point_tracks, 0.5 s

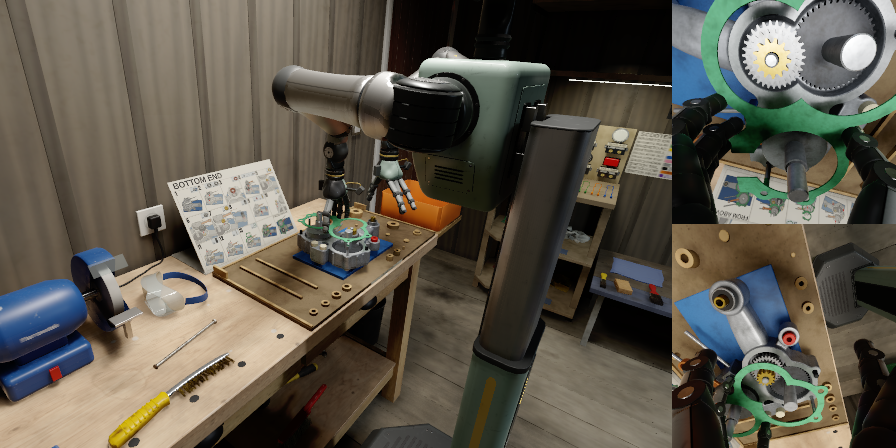R 162 -70 1246, -3 92 39, 62 33 -72, 126, tips 0 -75 145, 23 103 129, 0 74 147, -23 103 129. L -7 -11 1245, -3 91 41, -37 37 -85, 93, tips 0 64 144, 23 -59 147, 0 -46 147, -23 -59 146. Base. Camera 632, 4 -91 -40
0: (387.1, 166.1, 1.199)
1: (368.9, 195.7, 1.299)
2: (400.5, 208.3, 1.194)
3: (0.000, -0.075, 0.145)
4: (0.023, 0.103, 0.129)
5: (0.000, 0.074, 0.147)
6: (-0.023, 0.103, 0.129)
10: (333.7, 184.9, 1.195)
11: (326.0, 226.1, 1.197)
12: (339.0, 213.6, 1.293)
13: (0.000, 0.064, 0.144)
14: (0.023, -0.059, 0.147)
15: (0.000, -0.046, 0.147)
16: (-0.023, -0.059, 0.146)
base: (0.000, 0.000, 0.000)

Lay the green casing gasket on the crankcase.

0: (387.1, 166.1, 1.199)
1: (369.0, 195.7, 1.299)
2: (400.5, 208.3, 1.194)
10: (333.8, 187.7, 1.198)
11: (327.0, 227.9, 1.206)
12: (338.3, 216.8, 1.290)
13: (0.000, 0.050, 0.147)
14: (0.023, -0.049, 0.148)
15: (0.000, -0.044, 0.147)
16: (-0.023, -0.048, 0.147)
